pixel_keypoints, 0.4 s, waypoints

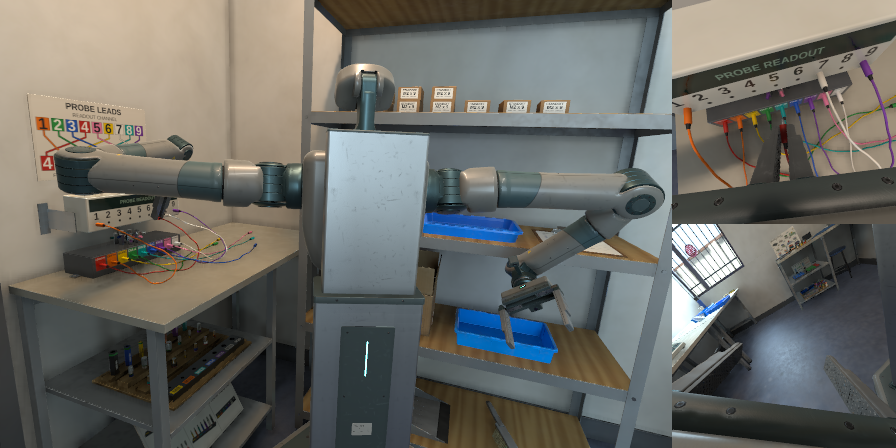R 490 266 874, -27 50 -83, -71 47 52, 128. L -618 -31 1246, -45 80 39, 45 -17 87, 11. Base. Camera 1235, 4 -98 -20

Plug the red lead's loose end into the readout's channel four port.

R691612500 L313445494305487485300489492
